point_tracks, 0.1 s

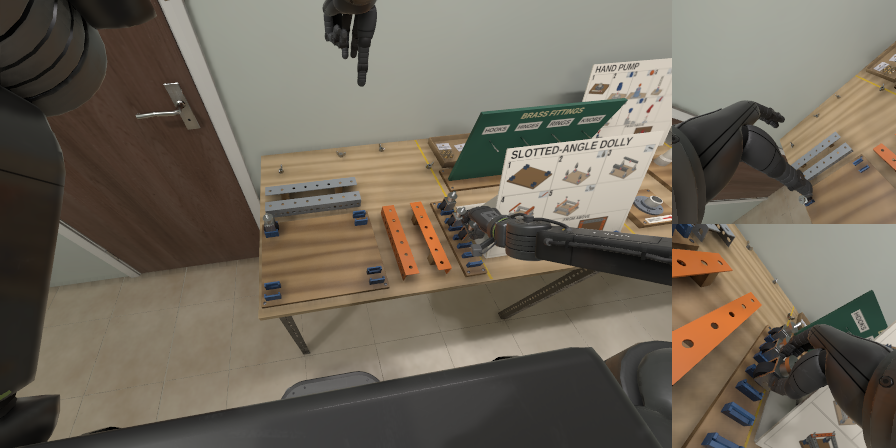R 361 15 681, 14 40 90, -15 -89 42, 22, tips 13 22 104, 19 57 105, 5 57 105, -8 34 52, -17 33 46. L 31 -255 405, 0 58 81, 15 80 -58, 81, tips 13 11 103, 20 -89 104, 5 -90 105, -9 -33 55, -18 -33 50. Base. Head -9 54. Camera 643, 0 -58 -82
0: (486.9, 208.3, 0.573)
1: (472.2, 235.7, 0.672)
2: (466.2, 221.5, 0.690)
3: (0.013, 0.022, 0.104)
4: (0.019, 0.057, 0.105)
5: (0.005, 0.057, 0.105)
6: (-0.008, 0.034, 0.052)
7: (-0.017, 0.033, 0.046)
10: (360.3, -45.0, 0.307)
11: (360.8, 78.3, 0.376)
12: (348.5, 50.4, 0.434)
13: (0.013, 0.011, 0.103)
14: (0.020, -0.089, 0.104)
15: (0.005, -0.090, 0.105)
16: (-0.009, -0.033, 0.055)
17: (-0.018, -0.033, 0.050)
base: (0.000, 0.000, 0.000)
head: (-0.150, 0.950)

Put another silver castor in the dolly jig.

0: (493.8, 193.9, 0.536)
1: (476.0, 222.6, 0.639)
2: (471.8, 212.9, 0.651)
3: (0.015, 0.038, 0.099)
4: (0.018, 0.048, 0.103)
5: (0.005, 0.050, 0.103)
6: (-0.008, 0.034, 0.050)
7: (-0.017, 0.033, 0.044)
10: (360.2, -45.3, 0.306)
11: (360.7, 78.3, 0.375)
12: (348.5, 50.2, 0.433)
13: (0.013, 0.010, 0.103)
17: (-0.017, -0.033, 0.050)
